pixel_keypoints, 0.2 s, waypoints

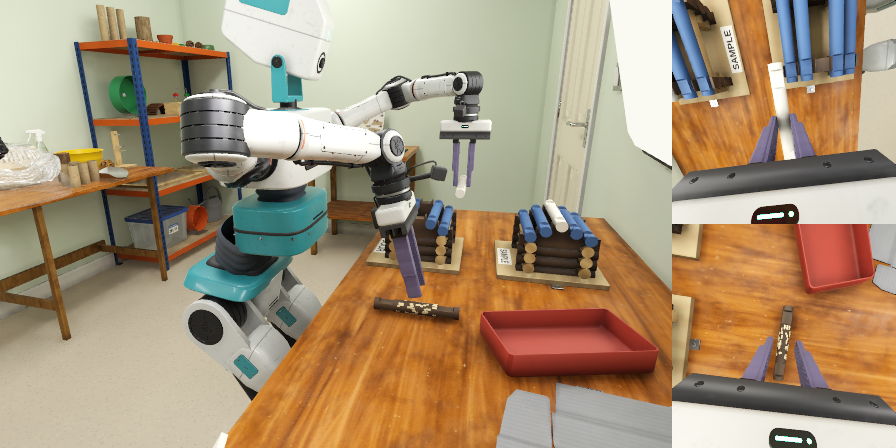R 148 113 798, 26 94 21, -31 29 -91, 40. L 349 -117 1192, 3 95 30, -95 -7 31, 23. Base. Camera 404, -2 -96 -29

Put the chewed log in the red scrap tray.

R563498499580579499576600499 L608369439598438439612439441 B500500500
